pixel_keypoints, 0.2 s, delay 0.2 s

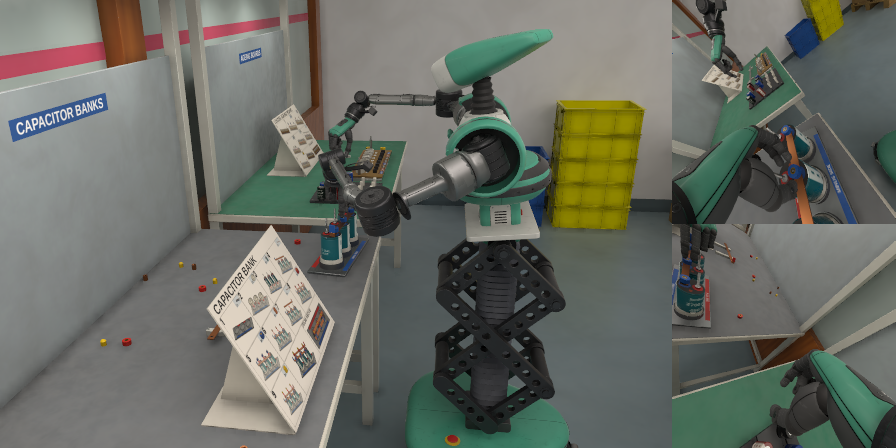R 19 -261 2262, 1 93 36, -87 19 -46, 16, tips 15 25 124, 15 69 125, 6 44 74, -10 40 66, -21 39 59. L 21 -40 1863, 3 93 36, -11 37 -92, 27, tips 15 -26 124, 24 -68 125, 6 -68 125, -10 -40 66, -21 -39 59. Base. Camera 784, -3 -93 -36

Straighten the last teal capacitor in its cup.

R504349500509395501499397499t500500500i500500500m500500500r500500499l500500500 L505432504505492502506482506t500500500i499501499m500501500r500500500l499500500 B500500500
